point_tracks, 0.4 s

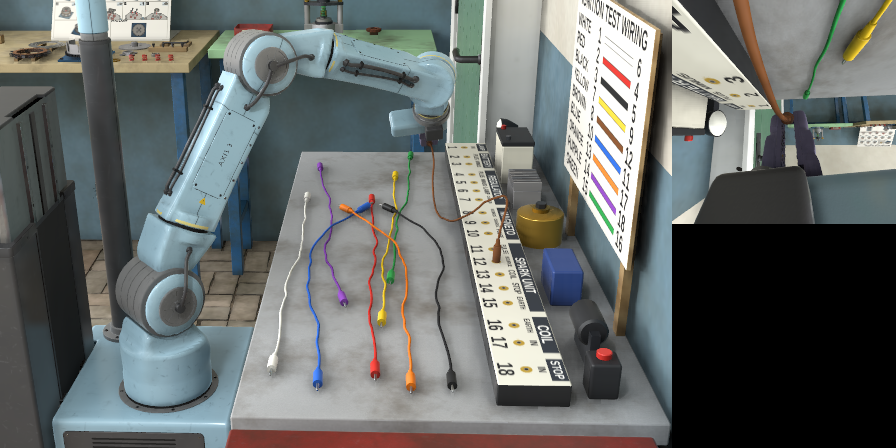R 187 -167 1767, 10 46 88, -99 14 4, 10. Base. Camera 597, -1 -93 -38
0: (430.3, 102.4, 1.661)
1: (438.0, 136.7, 1.766)
2: (422.8, 138.8, 1.768)
base: (0.000, 0.000, 0.000)

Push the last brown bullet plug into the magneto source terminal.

0: (424.3, 69.1, 1.627)
1: (431.5, 113.3, 1.724)
2: (421.8, 116.6, 1.722)
